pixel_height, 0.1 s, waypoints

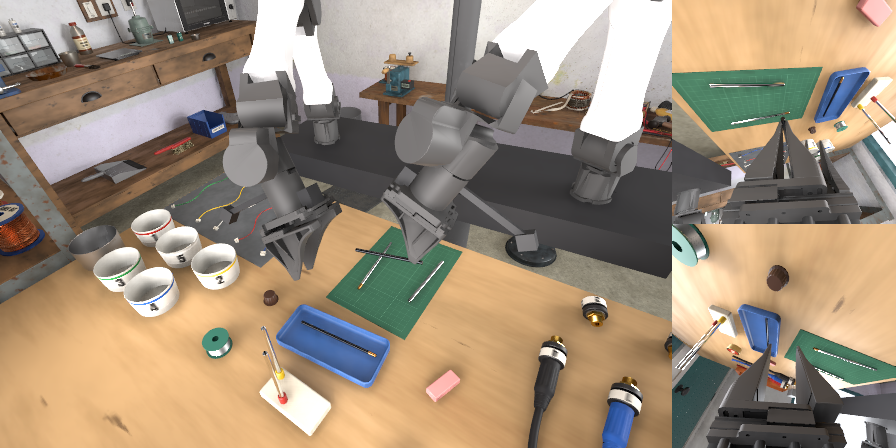R -96 405 402, 35 82 -45, 48 26 84, 33. L 85 386 392, -52 85 6, -43 -20 -88, 5. Camera 474, -6 62 78, 100 10 0

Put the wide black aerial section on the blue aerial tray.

R300256076499499500508 L409264085503496500495
